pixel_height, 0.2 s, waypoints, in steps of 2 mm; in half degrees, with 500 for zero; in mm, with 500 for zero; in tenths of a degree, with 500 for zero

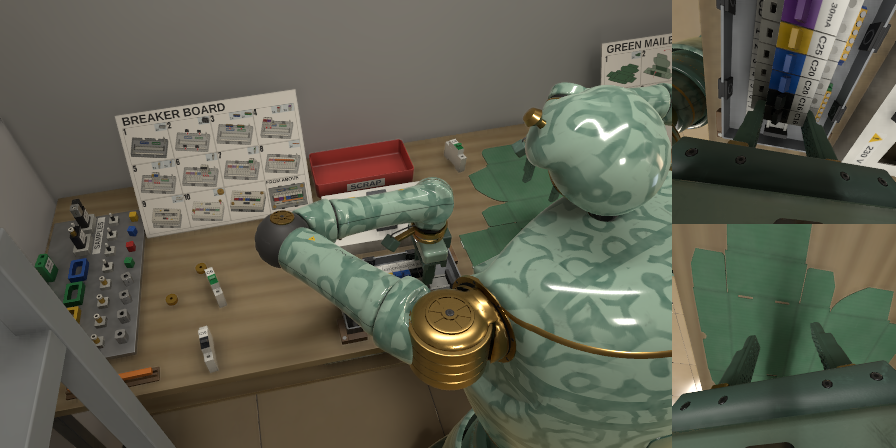R 411 808 823, 0 100 -1, -54 1 84, 64. L 145 893 668, 0 100 0, -19 0 98, 44. Base. Camera 1761, -3 74 67, 100 5 0

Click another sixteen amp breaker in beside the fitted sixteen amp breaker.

R540185476 L422268436500500500520 B500500500
